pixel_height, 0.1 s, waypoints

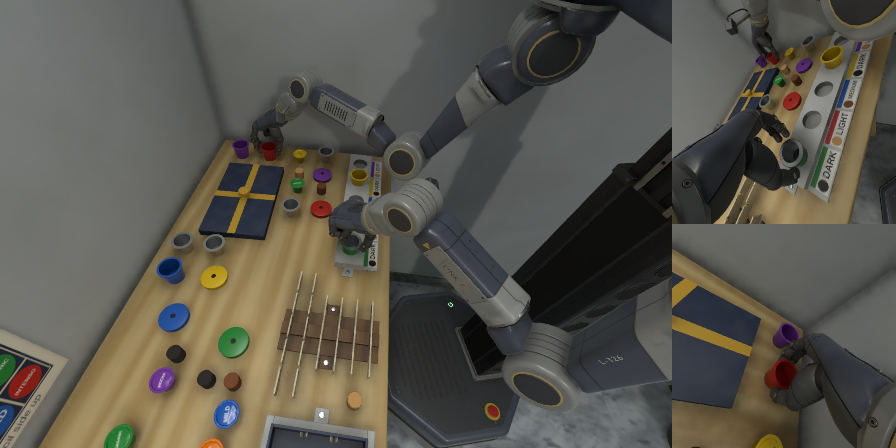R -175 564 744, -2 100 0, -95 -2 30, 36, tips 15 21 125, 23 72 125, 6 72 125, -10 41 58, -21 41 52. L 59 531 400, -1 100 1, 68 2 -73, 49, tips 15 -15 124, 24 -79 125, 6 -79 125, -10 -40 66, -21 -39 60. Base. Camera 595, 3 77 64, 100 -4 0

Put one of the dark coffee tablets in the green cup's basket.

R268144049500500500486t500506499i499497500m500496499r500499501l500500500 L350233081500499499503t500500500i500501500m500501500r500500500l500500500 B500499500
